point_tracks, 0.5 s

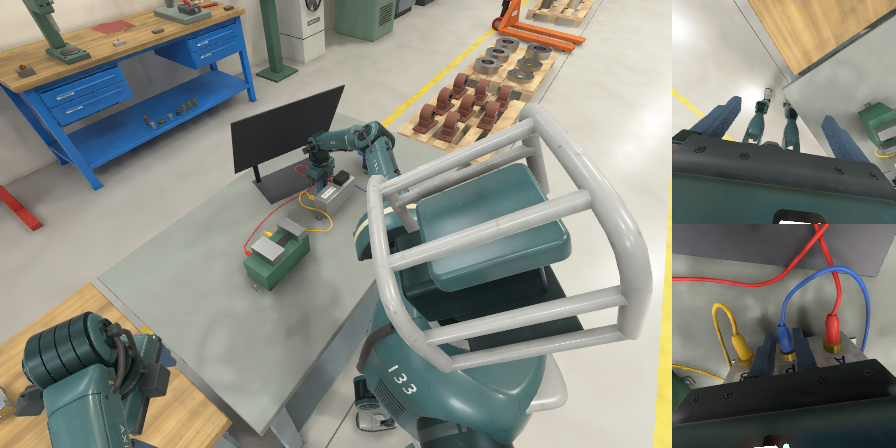R -52 -140 1267, 3 68 74, 58 -61 54, 24. L -266 268 487, 1 67 74, -12 -74 66, 110. Base. Camera 1777, -1 -67 -74
0: (319.6, 161.8, 1.178)
1: (318.0, 190.1, 1.255)
2: (324.9, 183.9, 1.279)
10: (116.7, 376.6, 0.398)
11: (167.0, 357.9, 0.531)
12: (145.6, 454.5, 0.444)
base: (0.000, 0.000, 0.000)

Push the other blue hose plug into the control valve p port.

0: (319.5, 158.9, 1.169)
1: (317.3, 188.1, 1.243)
2: (325.3, 180.8, 1.271)
10: (116.7, 376.6, 0.398)
11: (167.0, 357.9, 0.531)
12: (145.5, 454.5, 0.444)
